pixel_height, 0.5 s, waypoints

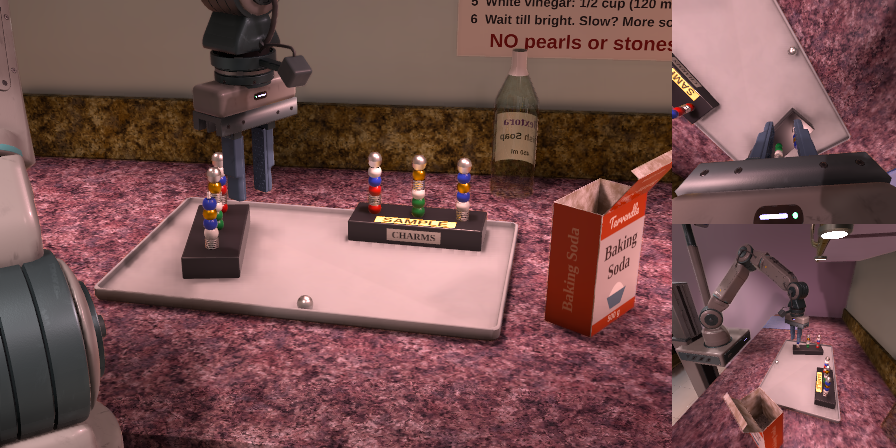R -101 377 1019, 0 100 0, -68 0 -73, 28. Base. Camera 494, 0 39 92, 100 1 0

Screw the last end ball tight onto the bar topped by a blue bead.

R269209099500388500500 B500500500
